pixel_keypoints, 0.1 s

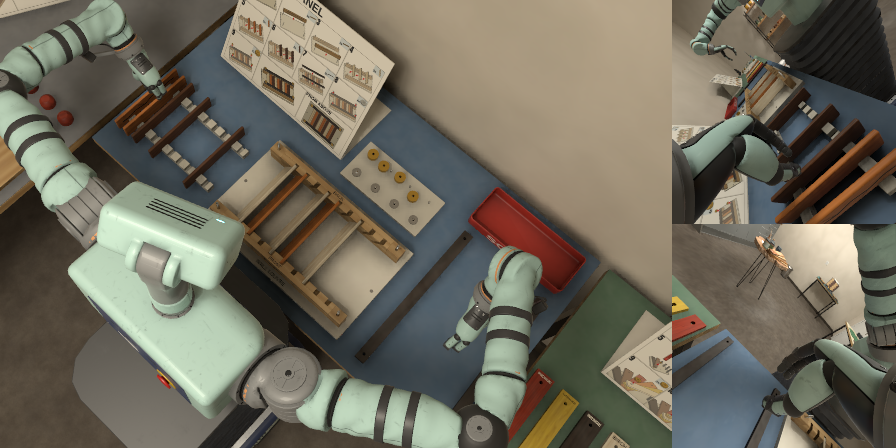R 244 213 1269, -5 31 95, -67 70 -27, 35, tips 13 15 104, 18 63 105, 3 63 106. L -425 -307 1538, -2 33 94, -75 -63 20, 5, tips 12 -26 105, 13 -52 106, 5 -36 62. Base. Camera 2305, 5 -32 -95

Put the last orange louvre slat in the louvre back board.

R640646500634645501615679499t500500500m500500500 L301262519312301517319309517t500501500i499499500m500500500
